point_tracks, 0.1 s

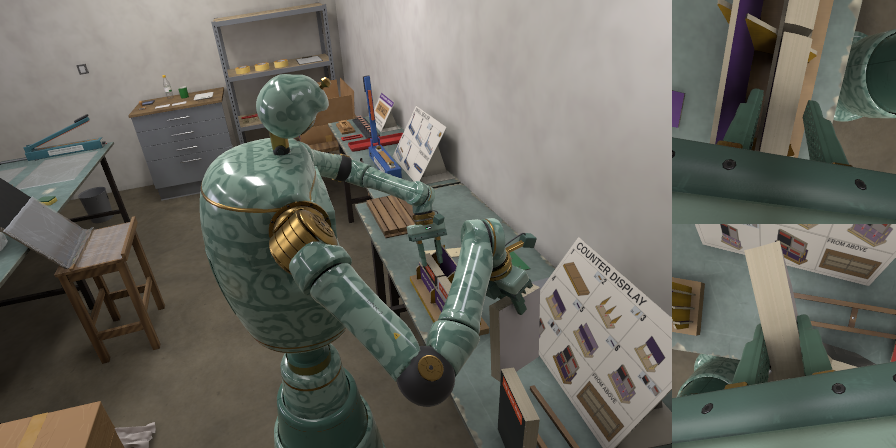R 381 173 990, 49 69 53, 51 27 -82, 26. L 301 116 1448, 19 98 6, -98 20 -9, 40. Base. Camera 933, -13 -87 -48
0: (495.4, 267.9, 0.927)
1: (504.0, 299.1, 1.009)
2: (521.7, 308.0, 0.971)
10: (424.2, 222.3, 1.440)
11: (421.9, 261.8, 1.445)
12: (440.2, 257.9, 1.450)
base: (0.000, 0.000, 0.000)

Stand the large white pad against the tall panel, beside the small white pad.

0: (483.1, 240.7, 0.958)
1: (496.9, 276.2, 1.028)
2: (505.3, 277.9, 1.013)
10: (421.3, 210.6, 1.426)
11: (419.6, 250.3, 1.437)
12: (438.1, 245.9, 1.441)
